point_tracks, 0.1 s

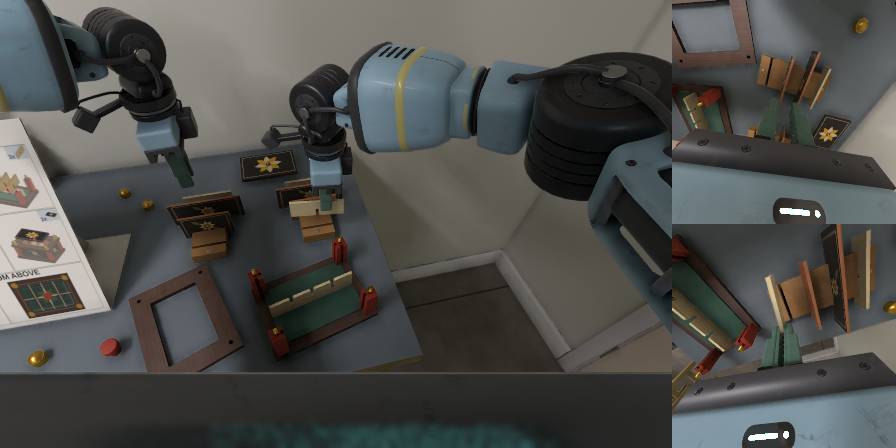R -19 -41 611, 0 64 77, -9 -76 64, 4. L -256 -83 556, 0 65 76, -29 -73 62, 18. Base. Head 0 50. Camera 541, 0 -64 -77
0: (323.1, 148.8, 0.519)
1: (325.1, 205.7, 0.604)
2: (324.2, 196.6, 0.619)
10: (154.9, 110.2, 0.464)
11: (184.7, 167.5, 0.568)
12: (184.7, 181.6, 0.544)
base: (0.000, 0.000, 0.000)
head: (0.000, 0.871)

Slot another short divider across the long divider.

0: (324.8, 139.2, 0.476)
1: (325.0, 201.5, 0.561)
2: (327.3, 193.5, 0.574)
10: (161.4, 116.5, 0.519)
11: (187.3, 167.6, 0.622)
12: (186.7, 180.6, 0.599)
head: (0.002, 0.870)
